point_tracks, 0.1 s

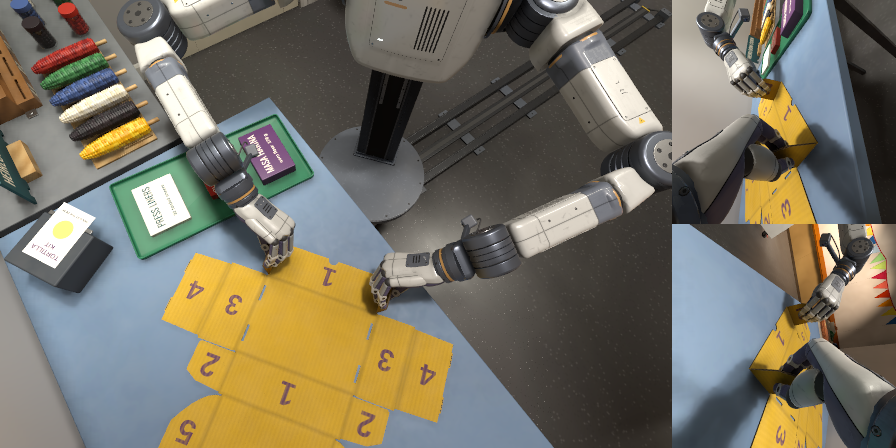R -127 59 713, -14 77 62, 96 26 -11, 0, tips 15 38 124, 21 51 125, 5 51 125, -12 51 122, -28 51 109. L 101 137 695, -27 72 64, 93 37 -3, 0, tips 15 -40 125, 20 -53 125, 5 -53 125, -13 -52 122, -28 -51 109. Base. Camera 1537, 5 -36 -93
0: (274.6, 204.8, 0.638)
1: (268.2, 250.7, 0.714)
2: (277.4, 253.4, 0.712)
3: (0.015, 0.038, 0.124)
4: (0.021, 0.051, 0.125)
5: (0.005, 0.051, 0.125)
6: (-0.012, 0.051, 0.122)
7: (-0.028, 0.051, 0.109)
10: (410.4, 251.2, 0.618)
11: (390.6, 293.6, 0.695)
12: (381.2, 289.8, 0.695)
13: (0.015, -0.040, 0.125)
14: (0.020, -0.053, 0.125)
15: (0.005, -0.053, 0.125)
16: (-0.013, -0.052, 0.122)
17: (-0.028, -0.051, 0.109)
base: (0.000, 0.000, 0.000)

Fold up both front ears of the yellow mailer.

0: (282.1, 215.8, 0.631)
1: (273.9, 260.8, 0.707)
2: (283.1, 263.9, 0.704)
3: (0.017, 0.056, 0.117)
4: (0.020, 0.044, 0.122)
5: (0.005, 0.047, 0.123)
6: (-0.012, 0.048, 0.120)
7: (-0.028, 0.050, 0.109)
10: (417.5, 267.4, 0.609)
11: (395.1, 308.5, 0.684)
12: (385.7, 304.2, 0.685)
13: (0.017, -0.061, 0.116)
14: (0.020, -0.046, 0.122)
15: (0.005, -0.048, 0.123)
16: (-0.012, -0.049, 0.121)
17: (-0.028, -0.050, 0.109)
